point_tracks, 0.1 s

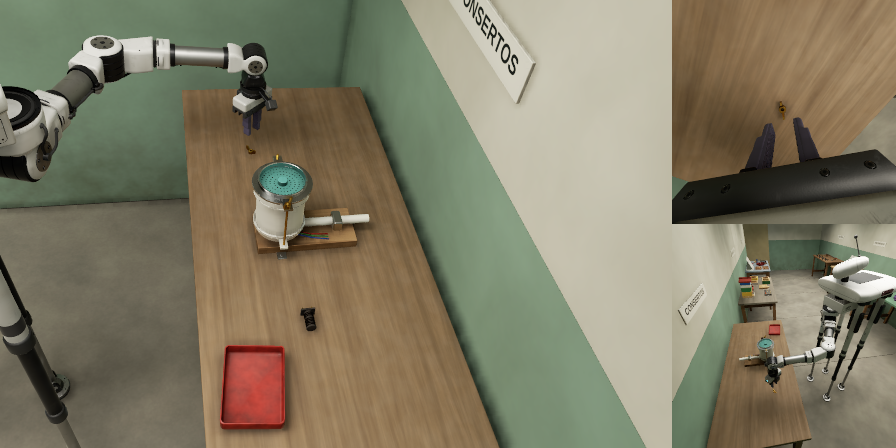R -239 -273 1719, -13 67 73, -59 54 -60, 27. Base. Camera 1200, 13 -67 -73
0: (251.9, 91.7, 1.631)
1: (256.3, 123.1, 1.733)
2: (245.2, 130.4, 1.705)
base: (0.000, 0.000, 0.000)

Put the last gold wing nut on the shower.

0: (251.2, 103.0, 1.664)
1: (255.7, 133.2, 1.765)
2: (244.3, 140.3, 1.738)
